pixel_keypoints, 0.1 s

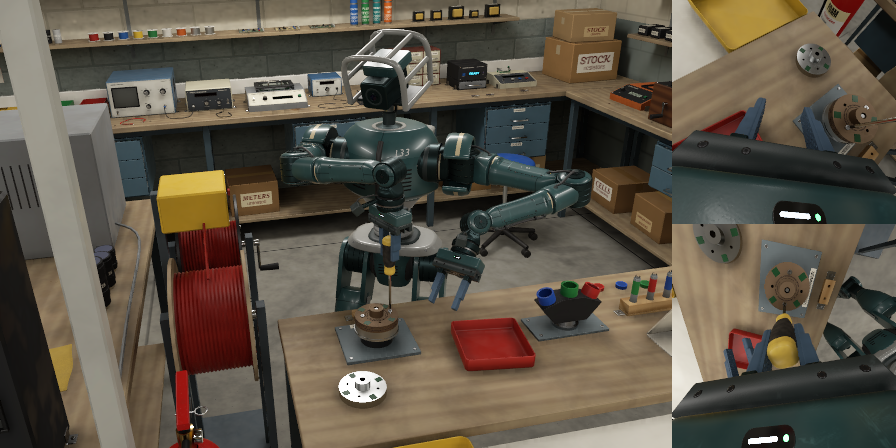R 131 71 1536, 3 91 42, -55 -33 76, 29. L 258 185 1508, -40 89 -21, -79 -23 56, 50. Base. Camera 962, -3 -91 -42

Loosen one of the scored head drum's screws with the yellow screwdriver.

R553473501553543507551538494 L624546500 B500500500
